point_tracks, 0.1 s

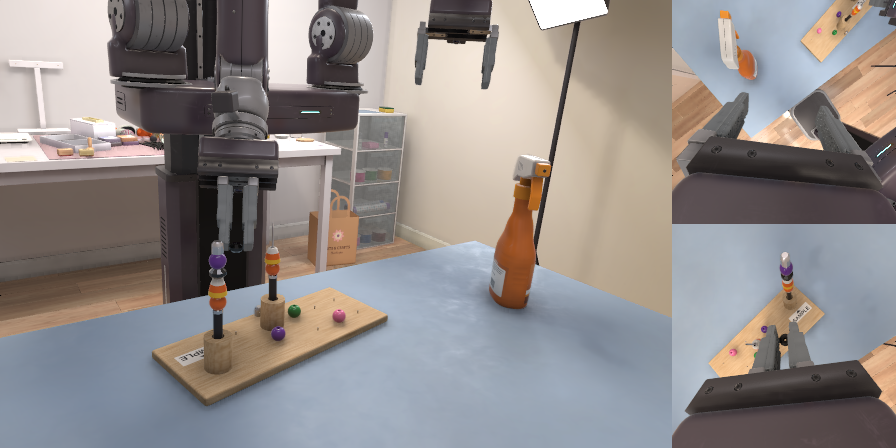R -118 17 601, 3 94 -34, -98 -3 -18, 16. L 186 -235 813, -14 98 -10, -98 -12 18, 94. Base. Camera 330, 6 -95 -30
0: (238.6, 147.1, 0.642)
1: (251.0, 237.5, 0.604)
2: (219.7, 236.7, 0.598)
10: (459.7, 5.4, 0.825)
11: (415.4, 73.6, 0.823)
12: (487.9, 78.3, 0.802)
base: (0.000, 0.000, 0.000)

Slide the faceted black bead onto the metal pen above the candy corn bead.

0: (256.3, 120.4, 0.650)
1: (267.8, 208.1, 0.612)
2: (240.4, 207.1, 0.606)
10: (459.6, 5.3, 0.825)
11: (415.4, 73.6, 0.823)
12: (487.9, 78.1, 0.802)
